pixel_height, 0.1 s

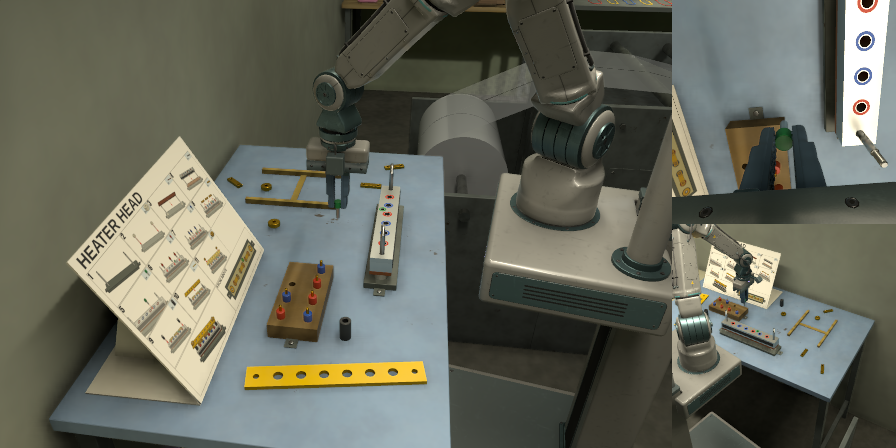R 1 547 944, -1 100 -1, 99 1 -15, 13. Base. Camera 702, 0 54 84, 100 1 0

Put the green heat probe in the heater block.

R355190154500500500487 B500500500
